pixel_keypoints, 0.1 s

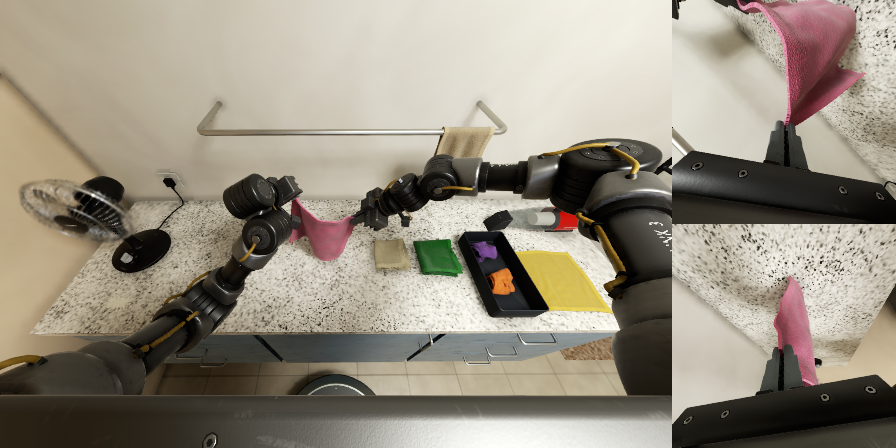R 57 -13 703, -60 30 74, -12 88 -46, 3. L -122 -83 644, 24 -14 96, -82 49 27, 3. Base. Head 0 50. Camera 1039, 0 -64 -77

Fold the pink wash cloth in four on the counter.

R547470476519490482519495488 L437464497455465497458460501 B500500500 E500500
